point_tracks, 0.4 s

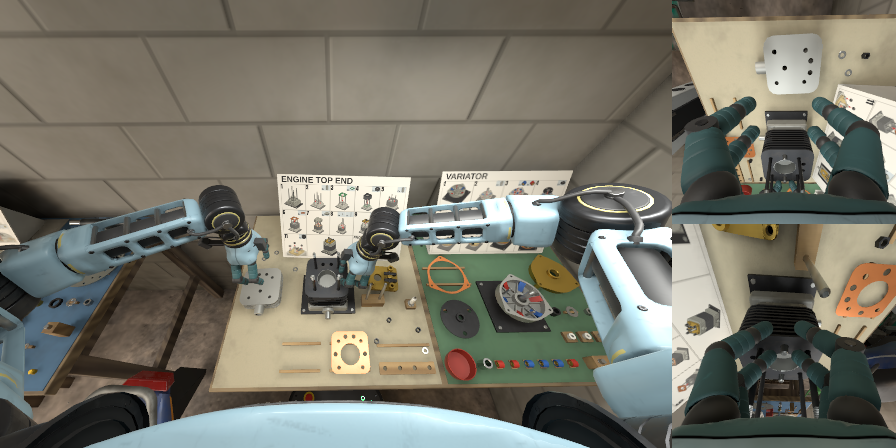R 36 142 622, -28 60 75, 8 79 -61, 22, tips 19 -19 131, 19 19 131, -19 16 131, -19 -17 131. L -206 111 576, 0 62 78, 1 -78 62, 57, tips 19 37 131, 19 -37 131, -19 -37 131, -19 36 131. Base. Head 0 52. Camera 1526, 0 -62 -79
0: (364.2, 252.4, 0.532)
1: (347.1, 267.3, 0.634)
2: (348.8, 281.2, 0.609)
3: (0.019, -0.019, 0.131)
4: (0.019, 0.019, 0.131)
5: (-0.019, 0.016, 0.131)
6: (-0.019, -0.017, 0.131)
10: (239.6, 240.0, 0.483)
11: (258.4, 253.2, 0.601)
12: (251.4, 280.4, 0.552)
13: (0.019, 0.037, 0.131)
14: (0.019, -0.037, 0.131)
15: (-0.019, -0.037, 0.131)
16: (-0.019, 0.036, 0.131)
base: (0.000, 0.000, 0.000)
head: (-0.001, 0.901)

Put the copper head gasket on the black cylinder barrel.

0: (375.5, 262.3, 0.474)
1: (356.8, 277.5, 0.577)
2: (358.8, 292.0, 0.554)
3: (0.019, -0.018, 0.131)
4: (0.019, 0.017, 0.131)
6: (-0.019, -0.016, 0.131)
14: (0.019, -0.038, 0.131)
16: (-0.019, 0.037, 0.131)
